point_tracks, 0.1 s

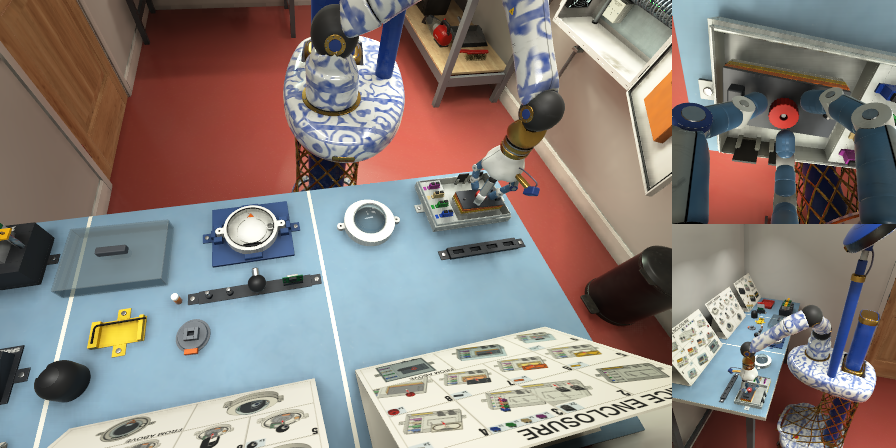R 369 -77 836, -6 54 84, -99 -15 2, 34, tips 0 -24 146, 22 11 146, -22 14 147. Base. Camera 1542, 6 -55 -84
0: (505.6, 158.9, 0.735)
1: (492.7, 194.1, 0.835)
2: (471.2, 190.9, 0.836)
3: (0.000, -0.024, 0.146)
4: (0.022, 0.011, 0.146)
5: (-0.022, 0.014, 0.147)
base: (0.000, 0.000, 0.000)

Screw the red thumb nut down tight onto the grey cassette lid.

0: (505.2, 159.0, 0.735)
1: (491.4, 190.3, 0.842)
2: (472.6, 194.9, 0.830)
4: (0.023, 0.013, 0.146)
5: (-0.023, 0.013, 0.147)
